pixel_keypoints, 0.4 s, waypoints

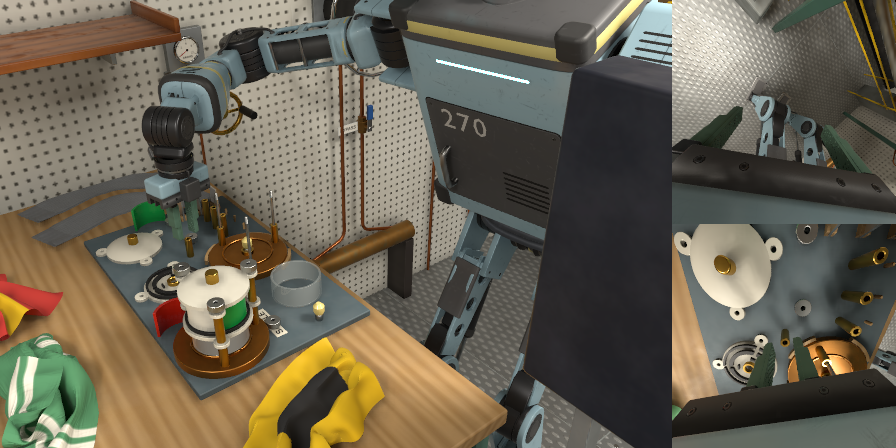R -288 10 1204, 2 87 50, 62 -40 68, 26. L 389 254 1082, -24 75 62, -88 -43 18, 110. Base. Camera 1487, -3 -86 -51

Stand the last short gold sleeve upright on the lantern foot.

R343435508343526508361511508 L758651500 B500500500
